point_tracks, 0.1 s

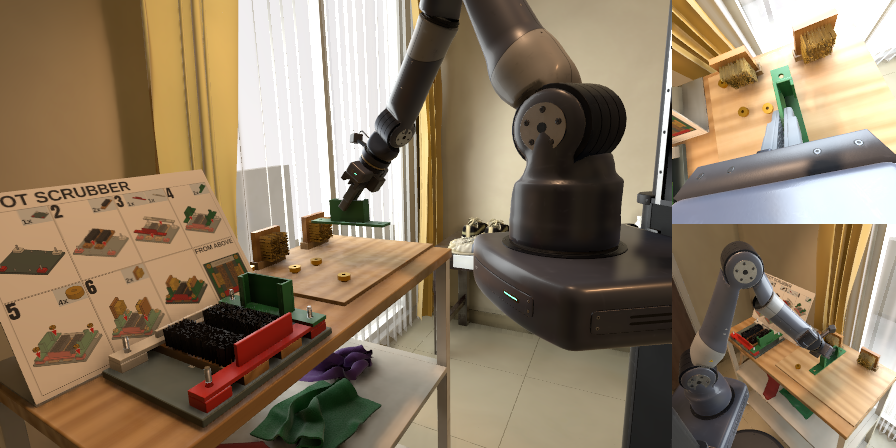R 24 -47 1014, -46 72 52, 59 -20 78, 5. Base. Camera 314, -6 -98 -20
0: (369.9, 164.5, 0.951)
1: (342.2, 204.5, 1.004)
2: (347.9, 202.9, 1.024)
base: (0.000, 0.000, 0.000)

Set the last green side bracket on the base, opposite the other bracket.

0: (360.2, 161.1, 0.903)
1: (332.5, 203.8, 0.956)
2: (337.6, 202.5, 0.972)
